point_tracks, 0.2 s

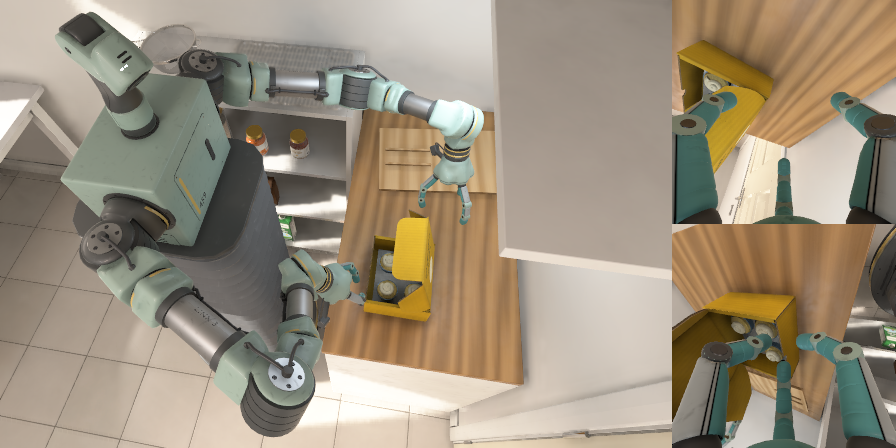R 44 166 1023, 49 28 82, -65 -51 56, 34, tips 0 -25 146, 22 12 146, -22 12 146. L 294 -52 1058, 7 74 67, 63 -55 54, 115, tips 0 66 147, 57 -33 147, -57 -33 147. Base. Camera 1099, -2 -49 -87
0: (328.4, 281.1, 0.924)
1: (359.9, 295.3, 1.008)
2: (345.5, 282.5, 1.038)
3: (0.000, -0.025, 0.146)
4: (0.022, 0.012, 0.146)
5: (-0.022, 0.012, 0.146)
10: (453.6, 164.8, 0.978)
11: (460.0, 190.0, 1.095)
12: (434.8, 217.4, 1.022)
13: (0.000, 0.066, 0.147)
14: (0.057, -0.033, 0.147)
15: (-0.057, -0.033, 0.147)
base: (0.000, 0.000, 0.000)

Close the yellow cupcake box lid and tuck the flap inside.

0: (330.9, 286.1, 0.899)
1: (367.6, 297.5, 0.976)
2: (351.0, 288.1, 1.010)
4: (0.021, 0.013, 0.146)
5: (-0.022, 0.013, 0.146)
10: (453.1, 165.1, 0.978)
11: (459.5, 190.3, 1.095)
12: (434.3, 217.8, 1.021)
